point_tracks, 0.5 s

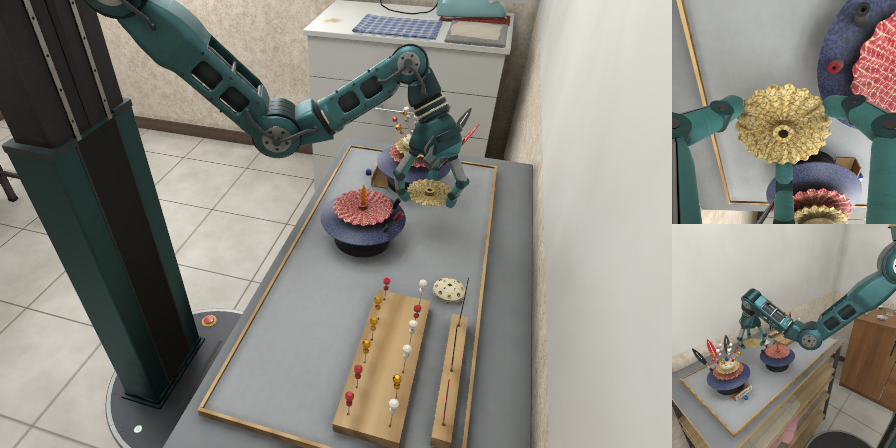R 183 -66 963, 2 78 63, -70 -44 56, 80, tips 0 -49 152, 42 24 152, -42 24 152. Base. Camera 675, -1 -78 -63
0: (435.1, 134.5, 0.887)
1: (449.8, 199.7, 0.934)
2: (408.3, 179.3, 0.991)
3: (0.000, -0.049, 0.152)
4: (0.042, 0.024, 0.152)
5: (-0.042, 0.024, 0.152)
base: (0.000, 0.000, 0.000)

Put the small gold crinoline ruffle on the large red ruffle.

0: (380.6, 109.9, 0.842)
1: (397.6, 176.8, 0.897)
2: (358.7, 162.3, 0.937)
3: (0.000, -0.041, 0.152)
4: (0.031, 0.018, 0.151)
5: (-0.031, 0.018, 0.151)
